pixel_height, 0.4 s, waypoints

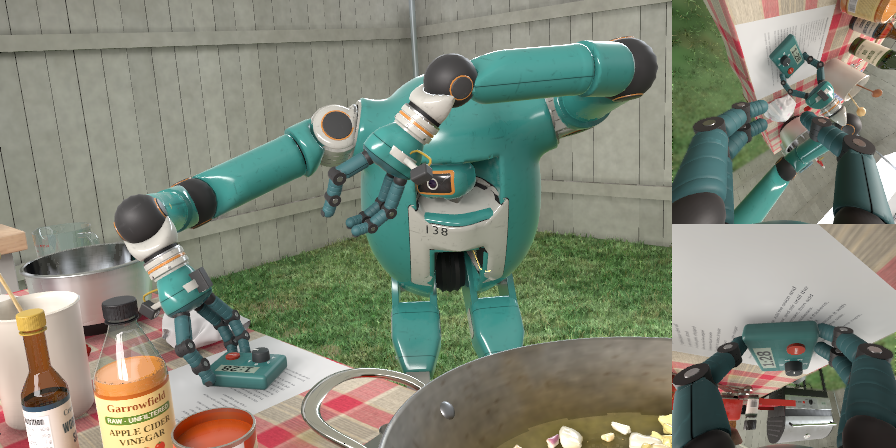R -194 375 907, 42 89 -15, 31 1 95, 74, tips 0 -49 145, 12 42 147, -12 42 147. L -3 184 936, -67 74 4, -65 -57 -50, 36, tips 0 27 146, 12 -25 147, -12 -26 147. Camera 401, -2 20 98, 100 9 0

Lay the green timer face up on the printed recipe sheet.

R223363020500500500485t500529496i500477497m500477497 L344214217500500500499t500500500i500500500m500500500
